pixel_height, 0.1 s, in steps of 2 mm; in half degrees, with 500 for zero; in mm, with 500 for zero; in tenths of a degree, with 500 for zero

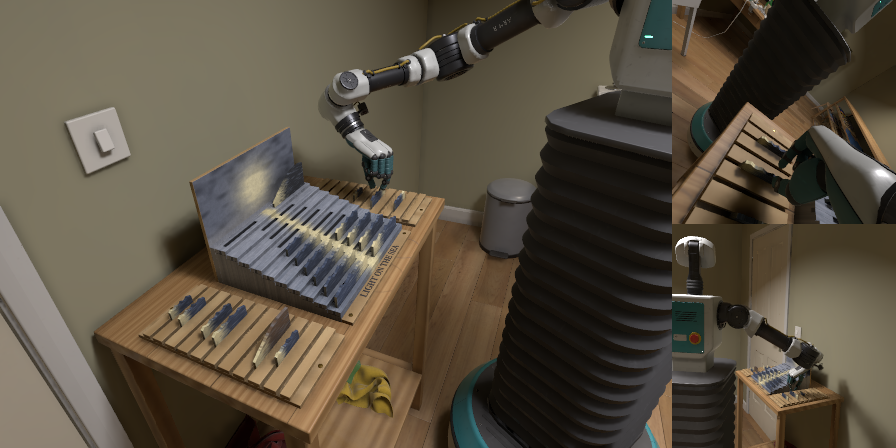R 78 442 912, 0 99 -16, 83 -9 -54, 4, tips 15 33 125, 15 61 126, 6 44 74, -10 40 66, -21 39 59. Base. Camera 1354, -3 52 86, 100 6 0

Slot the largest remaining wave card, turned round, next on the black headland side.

R377188449496495501499t500500500i500501500m500500500r500500500l500500499 B500500500
